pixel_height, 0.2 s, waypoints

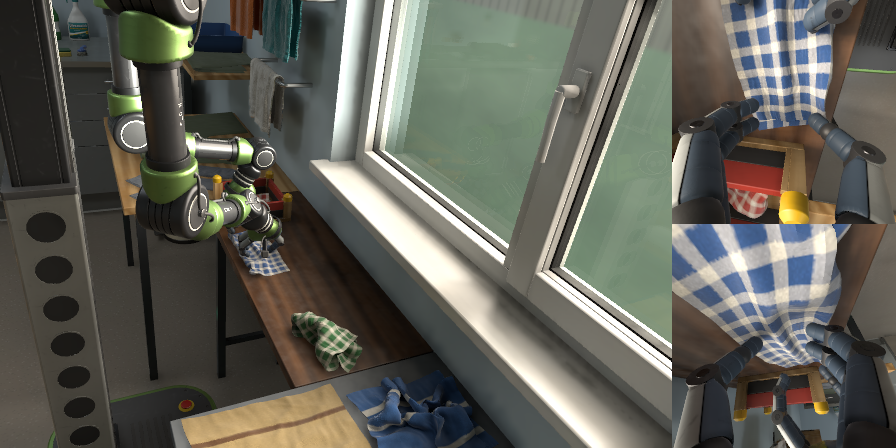R -138 801 1271, -17 86 48, -96 -4 -28, 47, tips 0 -33 146, 12 32 146, -12 31 147. L -193 785 1363, 12 99 5, -92 13 -38, 54, tips 0 36 145, 12 -35 146, -12 -35 146. Base. Camera 822, 5 48 88, 99 -10 0

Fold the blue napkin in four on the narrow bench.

R258250017500500499499t500500500i500498501m500500500 L239224046502498496501t500500500i500500500m500499500 B500500500
